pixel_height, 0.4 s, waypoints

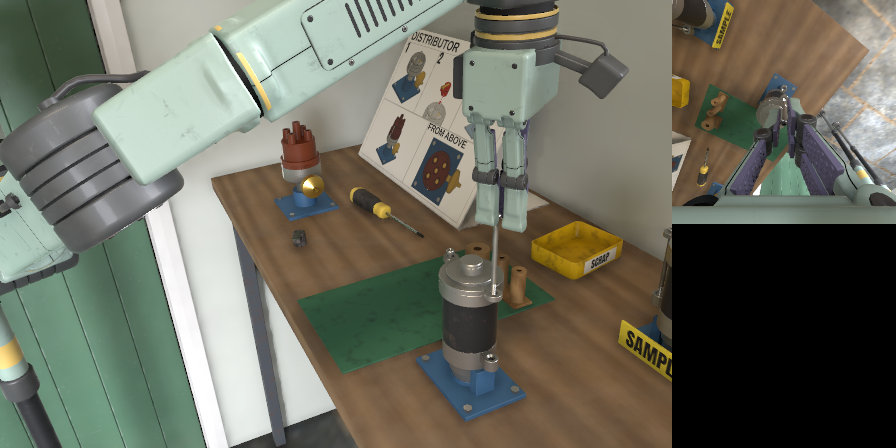R 135 250 485, 0 100 0, -59 0 -81, 8. Base. Camera 497, -4 47 88, 100 9 0

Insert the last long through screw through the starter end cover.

R503232218500500500492 B500500500
